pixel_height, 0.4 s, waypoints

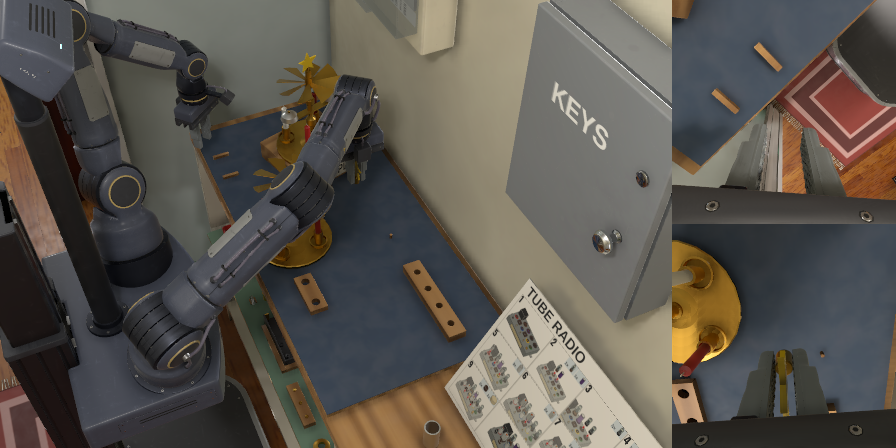R 12 1216 1290, 0 100 0, 92 0 40, 13. L -351 1250 1465, -1 100 0, -44 -1 -90, 27. Base. Camera 1386, -2 73 69, 100 3 0

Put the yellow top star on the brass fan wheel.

R304140248500501500494 L201137137
